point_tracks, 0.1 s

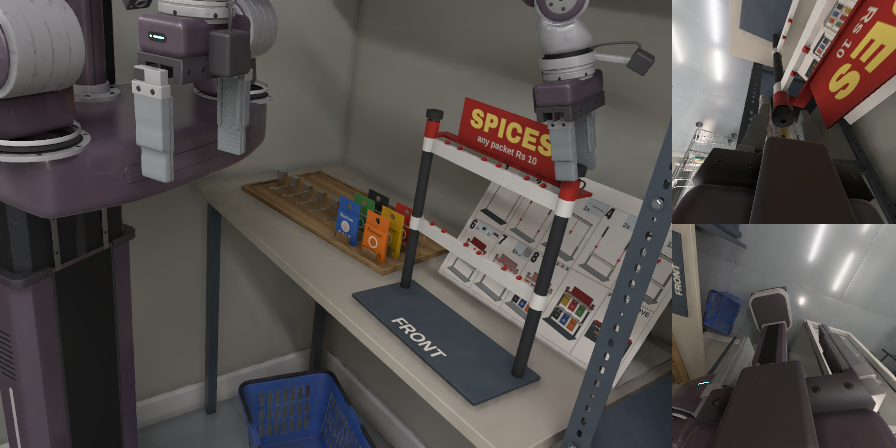R -130 -68 563, -9 91 41, -47 33 -82, 94. L 330 -80 828, 19 93 31, 72 -35 60, 41. Base. Camera 601, 10 -91 -41
0: (196.2, 16.8, 0.513)
1: (233.4, 138.2, 0.610)
2: (152.7, 166.0, 0.516)
10: (568.0, 77.6, 0.790)
11: (584.8, 158.8, 0.846)
12: (563.4, 171.8, 0.809)
base: (0.000, 0.000, 0.000)

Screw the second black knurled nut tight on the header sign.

10: (567.9, 77.6, 0.790)
11: (578.0, 163.0, 0.834)
12: (570.4, 167.5, 0.821)
